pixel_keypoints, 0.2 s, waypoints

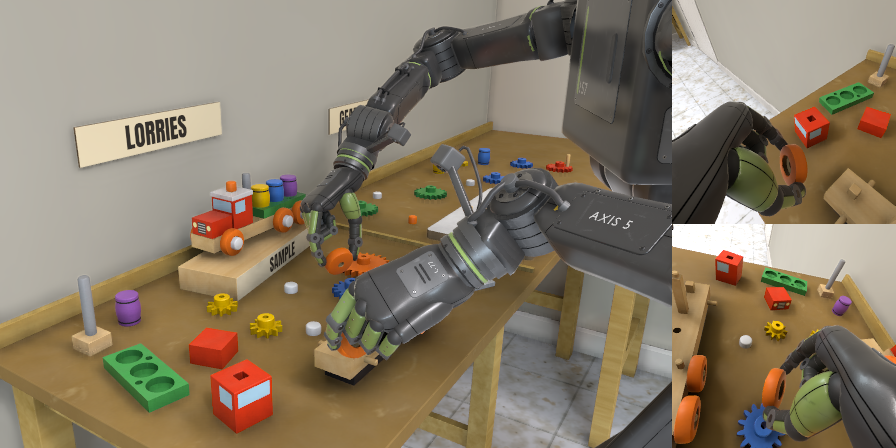R 1 48 971, 13 99 3, -85 13 -51, 26, tips 15 19 124, 15 74 125, 6 45 63, -11 42 56, -22 42 51. L 22 117 668, -35 65 67, 83 -12 55, 26, tips 15 -19 124, 15 -73 126, 6 -45 63, -10 -42 56, -22 -42 51. Base. Camera 1244, 1 -94 -34

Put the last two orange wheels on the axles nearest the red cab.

R449473407484589394468598393t501511498i501490498m500499500r501499500l500500500 L632619560566681545549695550t500488498i502513498m500501500r500501501l500500500 B500500500
